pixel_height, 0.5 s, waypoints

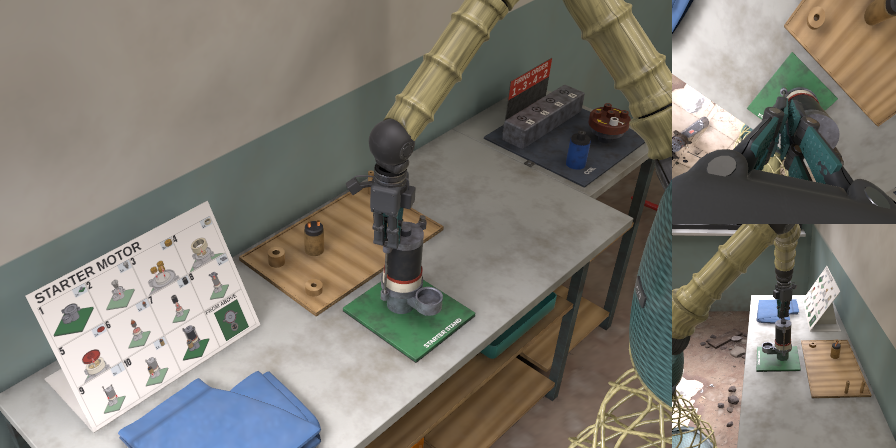R 102 1118 1367, 0 100 0, 36 0 93, 4. Camera 1358, 0 62 78, 100 0 0

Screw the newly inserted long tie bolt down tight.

R387236241500568500496
